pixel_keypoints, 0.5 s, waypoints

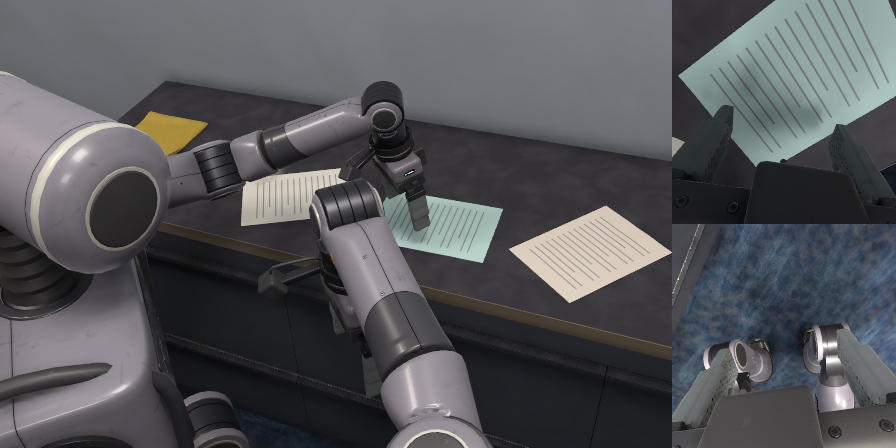R 29 151 879, 9 77 63, 34 57 -75, 94. L 121 -31 1273, 24 70 67, 39 56 -73, 90. Camera 1372, -9 -77 -63

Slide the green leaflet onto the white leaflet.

R516579500 L566389505583502499575443502
